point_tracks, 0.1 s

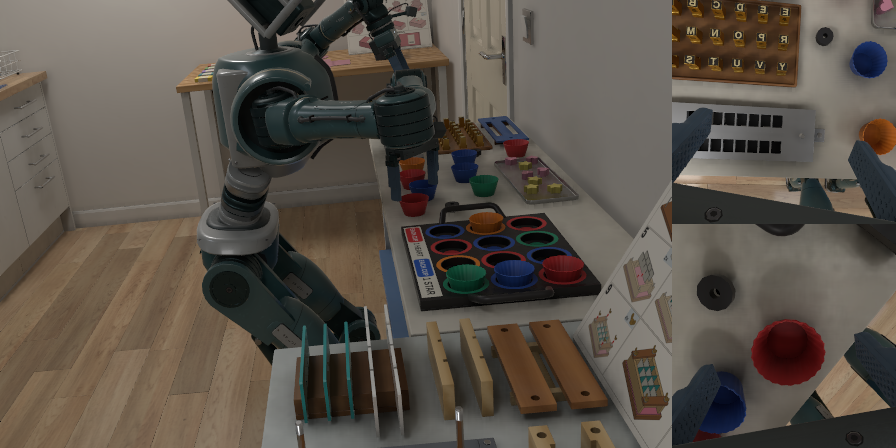R 162 -76 1532, 10 93 35, -70 31 -64, 108. L 175 -379 1900, 46 85 26, -15 36 -92, 110. Base. Camera 1403, -10 -93 -35
0: (410.6, 128.8, 1.490)
1: (433.4, 177.3, 1.573)
2: (393.8, 194.9, 1.491)
10: (382.6, 30.7, 1.869)
11: (402.0, 78.5, 1.840)
12: (405.2, 69.6, 1.960)
base: (0.000, 0.000, 0.000)

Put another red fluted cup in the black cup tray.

0: (409.7, 132.2, 1.493)
1: (426.6, 183.1, 1.564)
2: (399.4, 195.3, 1.507)
10: (382.6, 30.8, 1.869)
11: (401.9, 78.5, 1.840)
12: (405.2, 69.6, 1.960)
